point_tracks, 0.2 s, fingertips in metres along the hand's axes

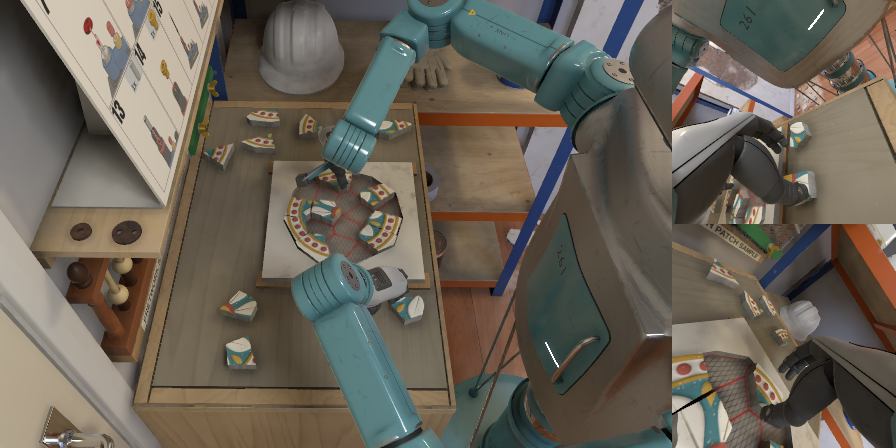R 4 -108 1081, 13 48 87, -24 -83 50, 52, tips 15 12 125, 21 79 125, 4 78 126. L 58 131 875, -13 46 88, -82 45 -36, 60, tips 15 -9 124, 21 -84 126, 4 -84 125. Base. Camera 842, 1 -62 -79
0: (328.8, 129.0, 0.977)
1: (341.8, 182.3, 1.063)
2: (332.7, 153.4, 1.099)
3 thumb: (0.015, 0.012, 0.125)
4 index: (0.021, 0.079, 0.125)
5 middle: (0.004, 0.078, 0.126)
10: (388.1, 278.0, 0.769)
11: (351.5, 318.9, 0.861)
12: (391.4, 293.3, 0.889)
13 thumb: (0.015, -0.009, 0.124)
14 index: (0.021, -0.084, 0.126)
15 middle: (0.004, -0.084, 0.125)
base: (0.000, 0.000, 0.000)

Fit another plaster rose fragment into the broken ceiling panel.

0: (319.4, 115.3, 0.982)
1: (332.6, 171.3, 1.065)
2: (323.8, 141.0, 1.105)
3 thumb: (0.015, 0.011, 0.125)
4 index: (0.021, 0.082, 0.125)
5 middle: (0.004, 0.082, 0.126)
10: (369.1, 279.2, 0.779)
11: (333.7, 304.1, 0.884)
12: (380.4, 291.3, 0.899)
13 thumb: (0.015, -0.010, 0.124)
14 index: (0.021, -0.084, 0.125)
